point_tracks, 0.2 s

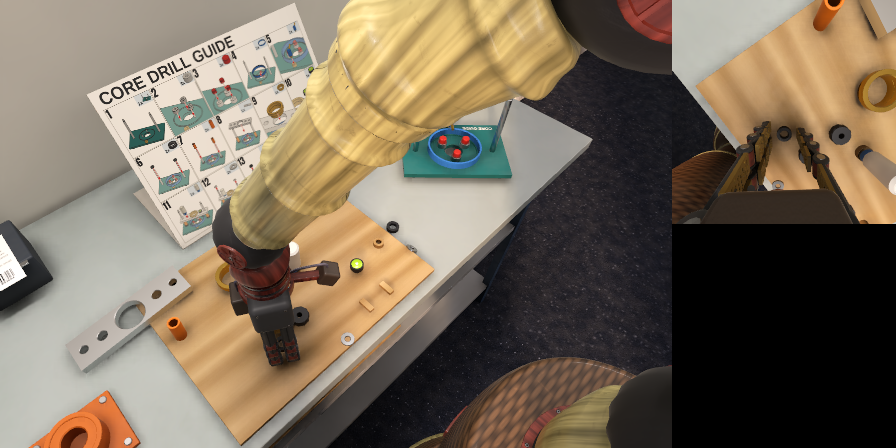R -84 177 713, 2 62 79, -23 -76 60, 40. Camera 700, -1 -62 -78
0: (270.0, 300.2, 0.619)
1: (283.4, 356.2, 0.695)
2: (277.1, 320.9, 0.731)

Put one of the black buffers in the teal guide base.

0: (269.7, 299.7, 0.619)
1: (281.7, 347.4, 0.703)
2: (278.2, 328.1, 0.723)
